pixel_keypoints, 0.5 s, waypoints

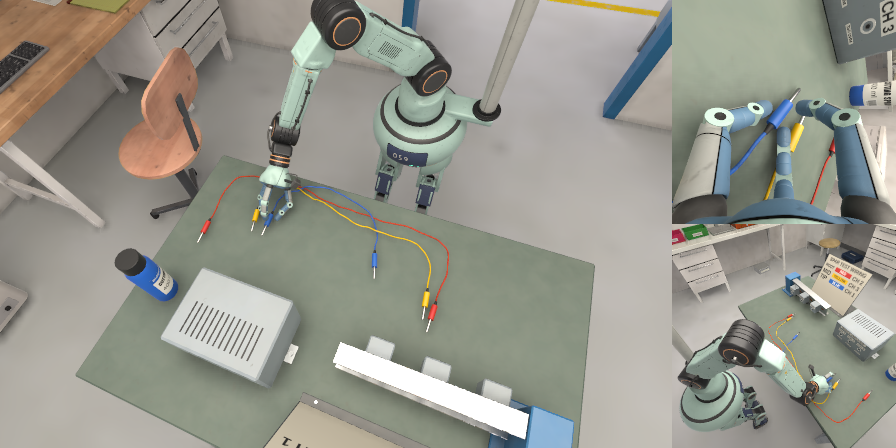R -201 -27 1161, -22 96 17, -93 -15 -32, 33, tips 0 -24 147, 21 12 147, -22 12 146. Base. Camera 1005, -7 -49 -87

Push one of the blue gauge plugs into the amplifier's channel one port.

R440429505438488502427486507t500507498i491495497m509495497 B500500500
